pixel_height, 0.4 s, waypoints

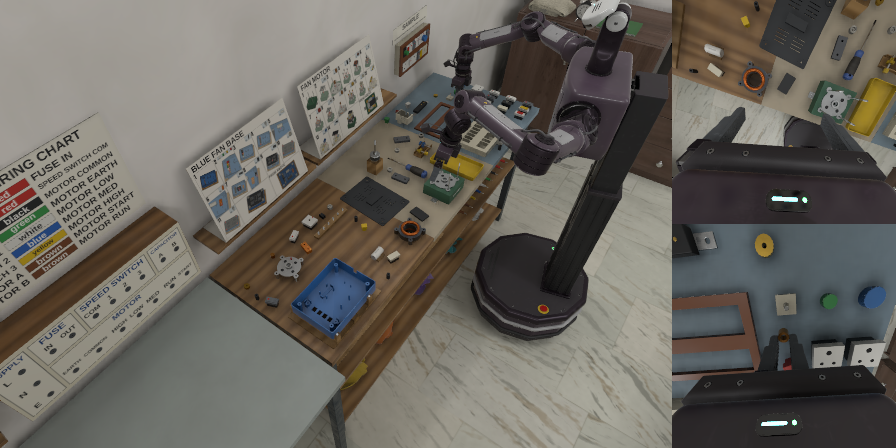R 510 1400 1999, 0 100 0, 61 0 79, 15. L 283 1157 1245, -19 98 8, 39 0 92, 110. Base. Camera 1440, -5 76 65, 100 6 0

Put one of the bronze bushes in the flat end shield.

R461102100500448500485 L437166283500500500500 B500500500
